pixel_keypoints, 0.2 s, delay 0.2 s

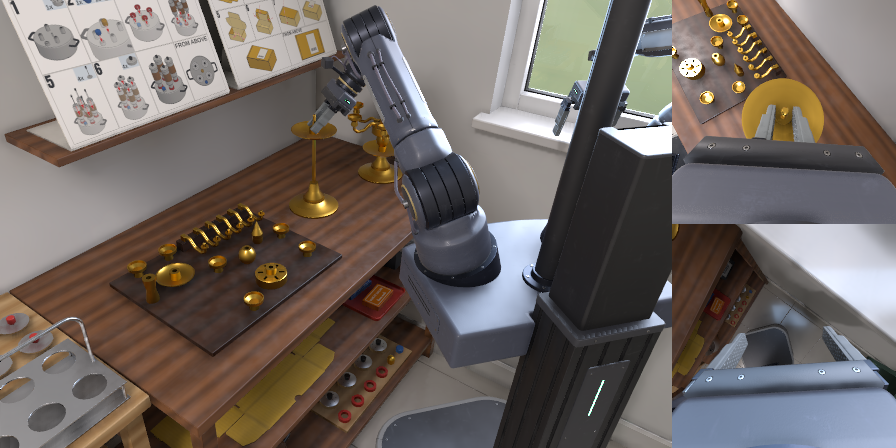R 579 -222 1284, -5 67 74, 100 -2 8, 110. L -56 -255 1418, -65 72 25, -28 -53 80, 23. Base. Camera 799, 3 -84 -54

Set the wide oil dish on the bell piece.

R764293500 L507347534477396526479400540 B500500500
